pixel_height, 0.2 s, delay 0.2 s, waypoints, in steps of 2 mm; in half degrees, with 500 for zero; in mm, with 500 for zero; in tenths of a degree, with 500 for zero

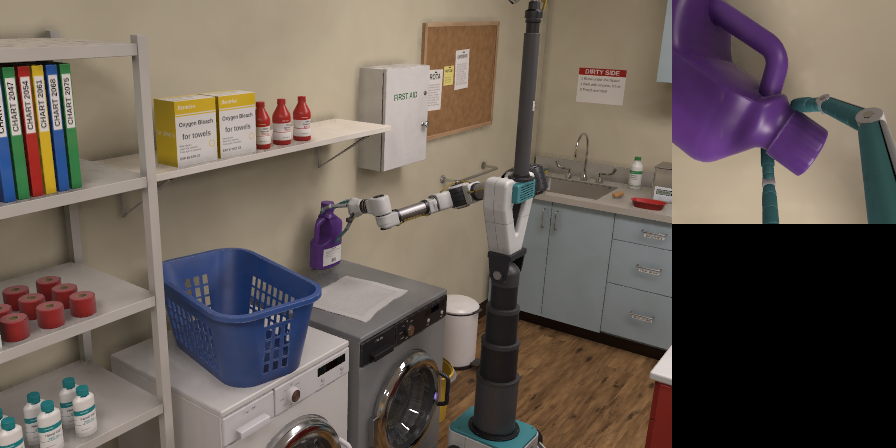R -34 843 2936, -76 26 59, -21 -97 16, 119, tips 0 -138 177, 29 -2 198, -30 -5 197. Base. Camera 1971, 0 29 96, 100 -1 0

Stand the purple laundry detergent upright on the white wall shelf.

R326207571501501500485t500499500i481511497m518512498 B500501500
